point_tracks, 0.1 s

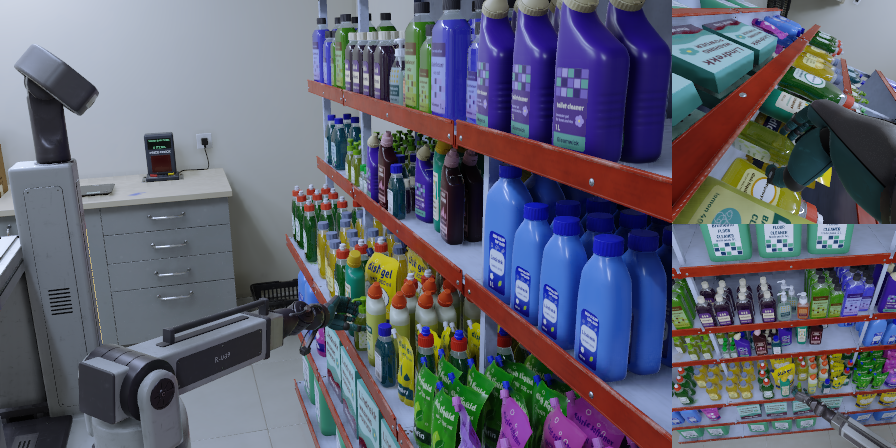R 63 268 1819, 93 25 26, -19 -26 95, 49, tips 15 15 122, 21 79 123, 4 80 122, -12 80 120, -28 76 107. Base. Camera 832, -4 -96 -27
0: (316.8, 312.3, 1.788)
1: (361.3, 327.3, 1.786)
2: (355.7, 317.0, 1.851)
3: (0.015, 0.015, 0.122)
4: (0.021, 0.079, 0.123)
5: (0.004, 0.080, 0.122)
6: (-0.012, 0.080, 0.120)
7: (-0.028, 0.076, 0.107)
base: (0.000, 0.000, 0.000)

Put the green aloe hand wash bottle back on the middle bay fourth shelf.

0: (316.7, 312.2, 1.788)
1: (360.9, 326.5, 1.790)
2: (356.0, 317.6, 1.847)
3: (0.015, 0.020, 0.122)
4: (0.021, 0.074, 0.123)
5: (0.004, 0.077, 0.122)
6: (-0.012, 0.075, 0.120)
7: (-0.027, 0.065, 0.108)
